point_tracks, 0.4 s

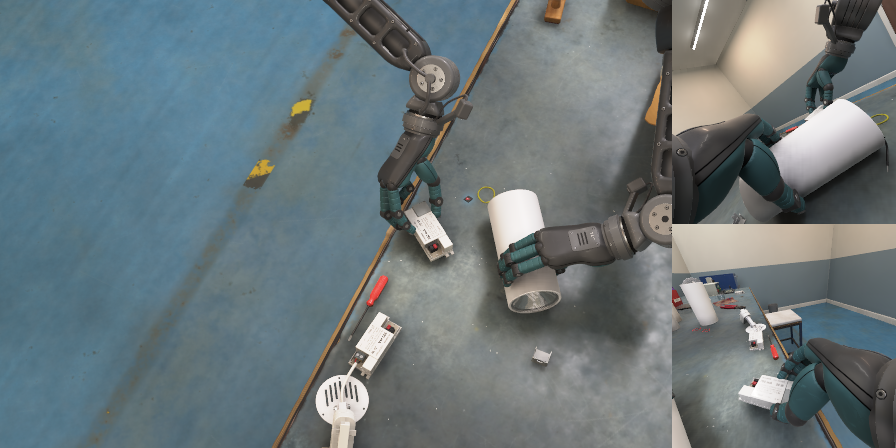R 137 -10 1507, 36 85 40, -88 45 -17, 34, tips 15 22 124, 23 71 126, 6 71 125, -10 43 56. L 296 68 1439, -37 50 78, 92 12 36, 74, tips 15 -2 126, 20 -91 126, 4 -91 125, -13 -91 122. Base. Camera 1352, -8 -49 -87
0: (395.5, 151.3, 1.459)
1: (434.7, 209.3, 1.511)
2: (405.7, 224.5, 1.502)
3: (0.015, 0.022, 0.124)
4: (0.023, 0.071, 0.126)
5: (0.006, 0.071, 0.125)
6: (-0.010, 0.043, 0.056)
10: (573.4, 229.0, 1.345)
11: (554.3, 270.5, 1.456)
12: (502.2, 264.3, 1.422)
13: (0.015, -0.002, 0.126)
14: (0.020, -0.091, 0.126)
15: (0.004, -0.091, 0.125)
16: (-0.013, -0.091, 0.122)
base: (0.000, 0.000, 0.000)

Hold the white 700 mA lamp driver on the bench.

0: (397.6, 141.0, 1.454)
1: (437.8, 196.4, 1.510)
2: (419.3, 210.1, 1.500)
3: (0.018, 0.052, 0.115)
4: (0.022, 0.055, 0.121)
5: (0.006, 0.056, 0.120)
10: (548.0, 228.0, 1.334)
11: (553.2, 265.9, 1.441)
12: (502.6, 268.6, 1.433)
13: (0.016, -0.036, 0.124)
14: (0.020, -0.070, 0.125)
15: (0.004, -0.080, 0.124)
16: (-0.013, -0.086, 0.122)
